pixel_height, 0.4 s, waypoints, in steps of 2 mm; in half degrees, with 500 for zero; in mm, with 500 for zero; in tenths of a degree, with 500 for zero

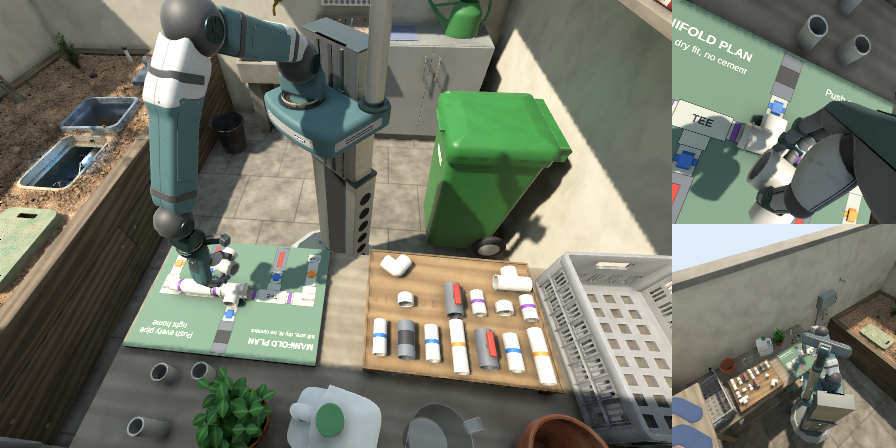R -310 717 410, 28 80 53, -37 60 -70, 35, tips 15 21 125, 25 71 126, 6 72 125. Base. Camera 1732, -2 79 61, 100 2 0

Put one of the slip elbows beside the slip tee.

R172268505499470500486t501513497i499493499m500494498
